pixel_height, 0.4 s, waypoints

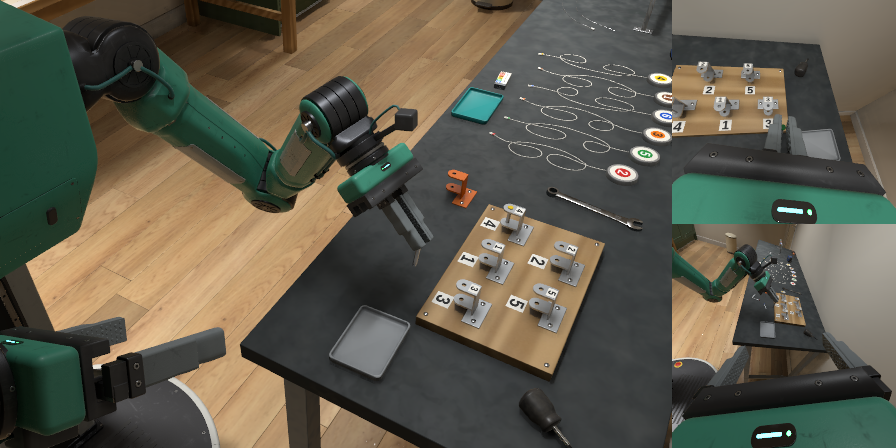R -137 390 316, 61 43 67, 79 -42 -45, 110. L 115 592 655, 56 67 -49, -66 1 -75, 8. Camera 732, 0 65 76, 100 0 0

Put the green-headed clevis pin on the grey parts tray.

R155337342500500500500 L368277104505517507501
